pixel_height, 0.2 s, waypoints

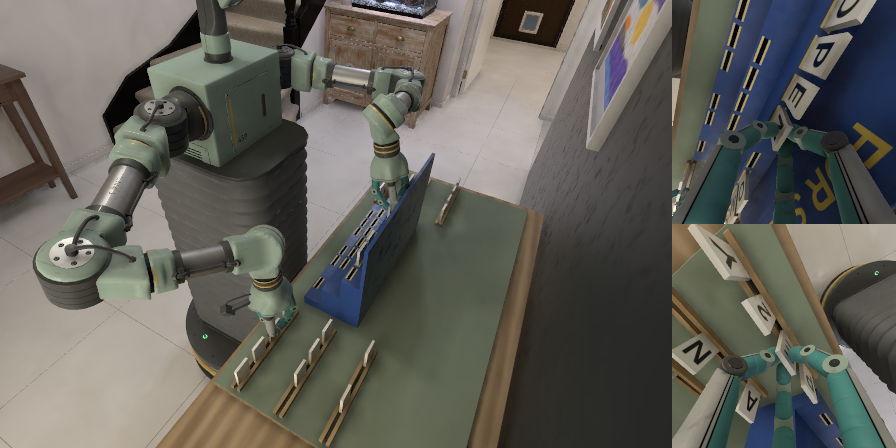R -100 739 477, 5 100 -3, -2 3 100, 10, tips 0 -11 147, 12 7 147, -11 6 147. L 173 608 752, 22 97 -10, 86 -15 49, 7, tips 0 10 146, 13 -8 148, -8 -3 147. Base. Camera 804, 3 67 74, 100 -4 0

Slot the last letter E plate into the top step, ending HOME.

R275324066500499500495t500500499i501500500m508495499 L392204195500500499516t500508500i504498498m492494500 B500500500
